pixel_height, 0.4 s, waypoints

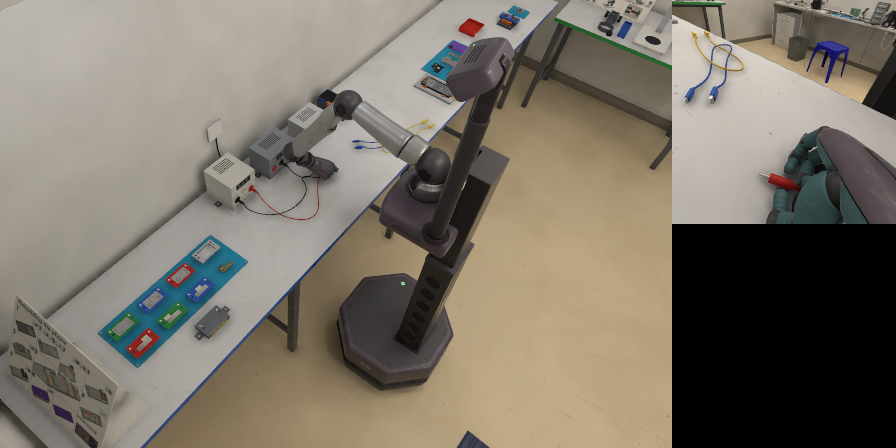R 84 1615 1523, 11 88 46, 97 0 -24, 9, tips 18 30 106, 18 65 108, 6 43 74, -10 41 66, -21 39 59. Base. Camera 1612, 6 79 61, 100 -8 0

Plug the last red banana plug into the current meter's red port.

R325169000500500500493t500504500i501495500m500500500r500500500l500500499 B500500500
